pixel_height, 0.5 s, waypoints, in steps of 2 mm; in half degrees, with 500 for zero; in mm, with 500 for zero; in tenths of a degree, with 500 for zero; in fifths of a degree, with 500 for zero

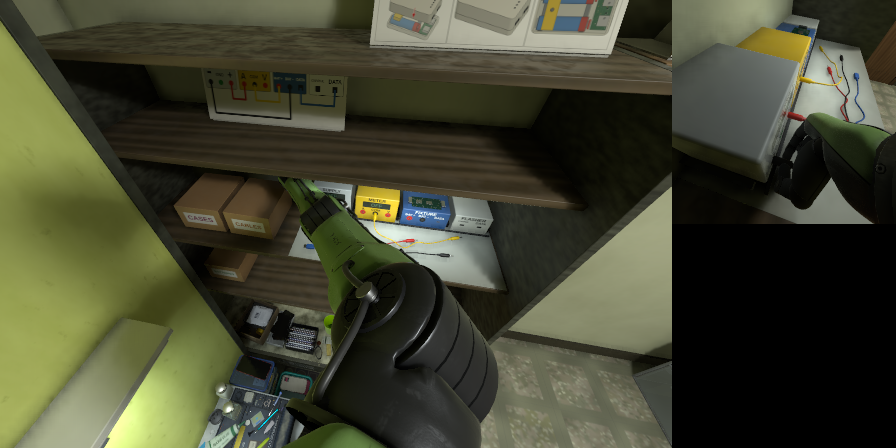R -61 634 701, -19 89 42, 93 30 -22, 0, tips 17 35 106, 19 56 108, 6 45 63, -10 43 56. Base. Head -63 45. Camera 1610, 0 71 71, 100 0 0

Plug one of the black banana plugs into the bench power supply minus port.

R319209490501500502500t502515492i503486491m500500501r500500500 E500500
